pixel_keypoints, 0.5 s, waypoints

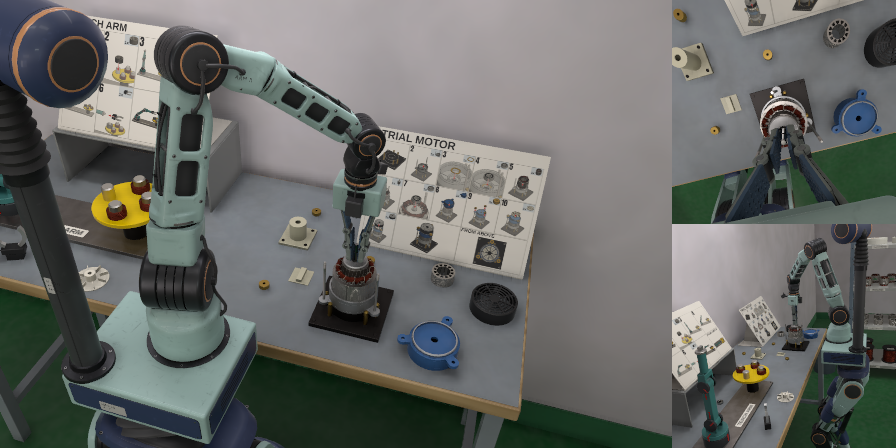R 42 57 1332, -3 78 63, 96 20 -20, 11. Base. Camera 1057, 3 -78 -63

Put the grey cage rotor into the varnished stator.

R521481508514545507523549508 B500500500
